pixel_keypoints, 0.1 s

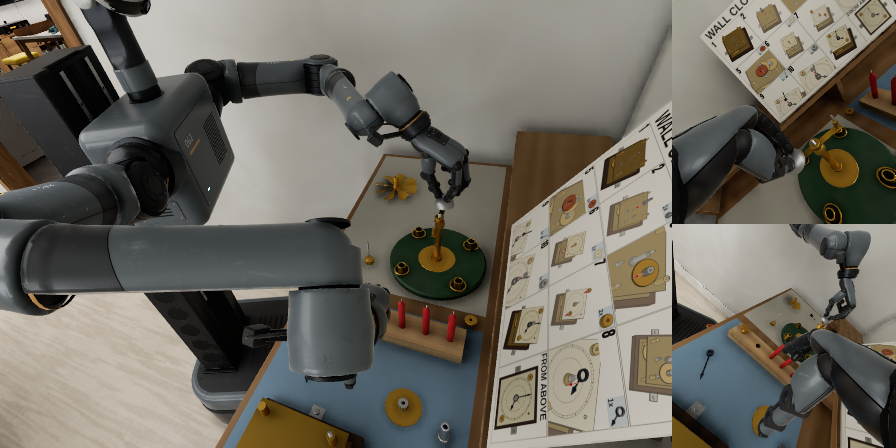R 34 166 511, 14 74 66, 27 -67 70, 96, tips 17 -12 122, 29 105 124, 6 103 125, -13 40 67. L 221 -63 721, 21 76 62, -84 -19 51, 4, tips 17 -35 123, 24 -55 124, 6 -55 124, -14 -43 57. Base. Camera 629, -14 -74 -66

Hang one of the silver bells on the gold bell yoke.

R513592500t500500500i501502500m500503500r500500500 L606373500602451498611454502t501493498i500505498m500503499r500500500 B500500500
